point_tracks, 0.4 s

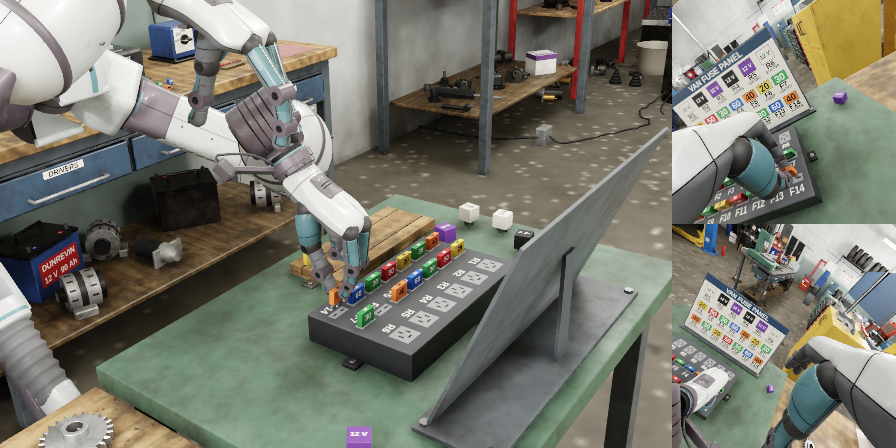R -110 -119 881, 4 91 42, 81 21 -55, 119, tips 21 -14 152, 30 130 154, 6 130 155. L 1 86 1080, 6 91 40, -86 -15 49, 0, tips 21 -48 153, 24 -71 154, 9 -56 79. Base. Camera 620, -5 -91 -42
0: (229.6, 14.5, 0.831)
1: (197.7, 112.3, 0.919)
2: (286.6, 129.2, 0.843)
3: (0.021, -0.014, 0.152)
4: (0.030, 0.130, 0.154)
5: (0.006, 0.130, 0.155)
10: (330.5, 205.3, 1.032)
11: (329.9, 282.1, 1.085)
12: (342.1, 284.8, 1.075)
13: (0.021, -0.048, 0.153)
14: (0.024, -0.071, 0.154)
15: (0.009, -0.056, 0.079)
base: (0.000, 0.000, 0.000)

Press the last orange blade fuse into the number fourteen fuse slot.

0: (229.5, 14.5, 0.831)
1: (197.7, 112.4, 0.919)
2: (286.6, 129.3, 0.843)
10: (326.9, 206.5, 1.036)
11: (329.4, 283.8, 1.086)
12: (341.2, 286.2, 1.076)
13: (0.023, -0.063, 0.147)
14: (0.027, -0.057, 0.149)
15: (0.009, -0.055, 0.079)
